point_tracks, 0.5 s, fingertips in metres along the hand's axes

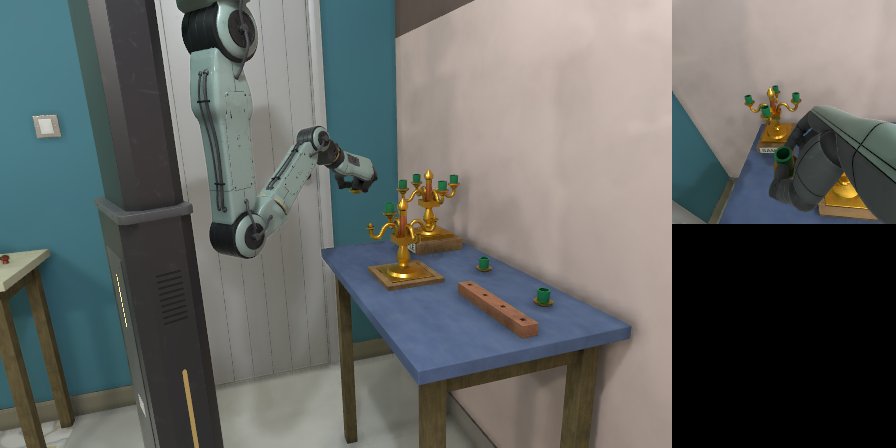R 63 -114 1324, 1 57 82, 100 -8 4, 12, tips 22 34 129, 23 76 131, 8 54 76, -13 52 68. Base. Camera 470, -5 -97 -25
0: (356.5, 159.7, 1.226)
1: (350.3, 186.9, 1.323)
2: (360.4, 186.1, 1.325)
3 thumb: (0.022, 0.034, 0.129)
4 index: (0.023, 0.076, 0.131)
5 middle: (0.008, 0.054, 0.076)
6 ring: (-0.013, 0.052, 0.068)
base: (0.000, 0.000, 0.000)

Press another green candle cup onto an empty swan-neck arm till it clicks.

0: (368.8, 153.3, 1.153)
1: (357.1, 182.4, 1.247)
2: (363.4, 181.6, 1.253)
3 thumb: (0.025, 0.055, 0.118)
4 index: (0.028, 0.054, 0.118)
5 middle: (0.008, 0.053, 0.077)
